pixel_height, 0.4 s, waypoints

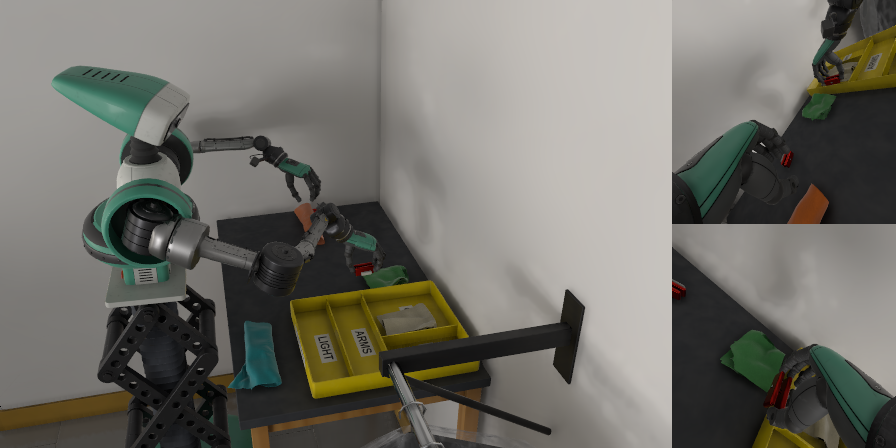R 56 961 1561, 5 100 3, 95 -6 30, 51, tips 15 13 124, 21 79 125, 4 79 125, -13 71 122, -28 74 109. L -121 884 1864, 24 97 -10, -89 26 37, 34, tips 15 -22 124, 21 -71 125, 4 -72 125, -13 -72 122, -28 -74 109. Base. Camera 1069, -1 47 88, 100 3 0

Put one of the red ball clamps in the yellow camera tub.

R392289110500505500485t500515498i500491499m500494499r500500500l500500500 L304197184500500500501t500501501i500500501m500500500r500501500l500501500 B500500500
